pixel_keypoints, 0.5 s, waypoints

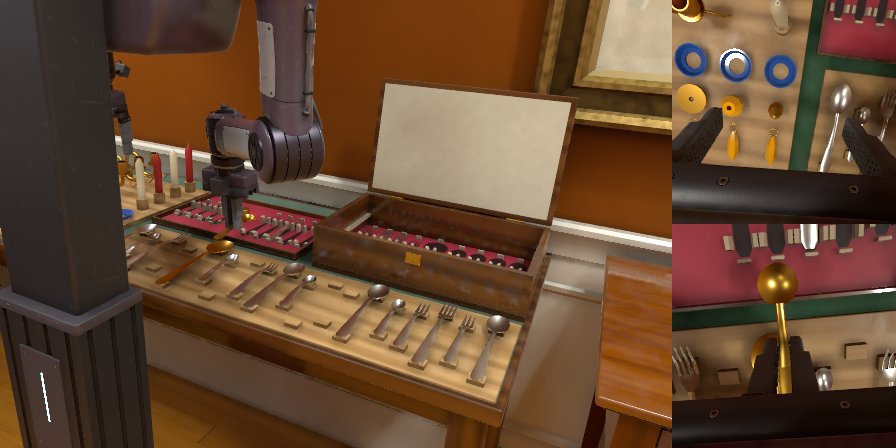R -220 -2 1168, 0 91 41, 89 18 -41, 10. L -512 -180 1214, -3 87 49, 91 23 -35, 110. Base. Camera 495, 5 -93 -36

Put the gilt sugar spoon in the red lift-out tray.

R453414563453489555461491558 L262300500294387500251371500 B500500500
